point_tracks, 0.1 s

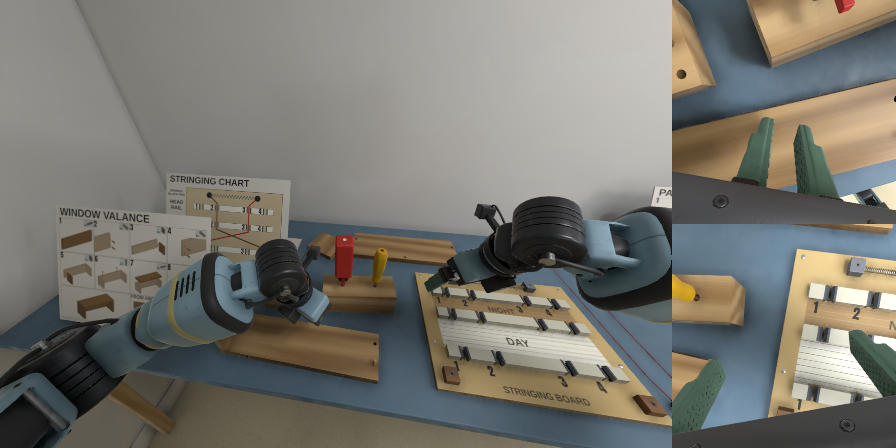R 250 117 467, -10 51 86, 97 -14 19, 110. L -53 205 508, 17 65 74, 81 33 -48, 20. Base. Camera 546, 0 -82 -57
0: (496.0, 257.2, 0.365)
1: (427.2, 284.9, 0.455)
2: (481.4, 273.4, 0.480)
10: (295.8, 291.0, 0.419)
11: (318.6, 318.2, 0.498)
12: (305.2, 309.0, 0.518)
base: (0.000, 0.000, 0.000)

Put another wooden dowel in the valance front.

0: (495.9, 257.2, 0.365)
1: (427.2, 284.9, 0.455)
2: (481.4, 273.4, 0.480)
10: (284.1, 272.7, 0.449)
11: (306.7, 299.8, 0.531)
12: (293.3, 293.0, 0.547)
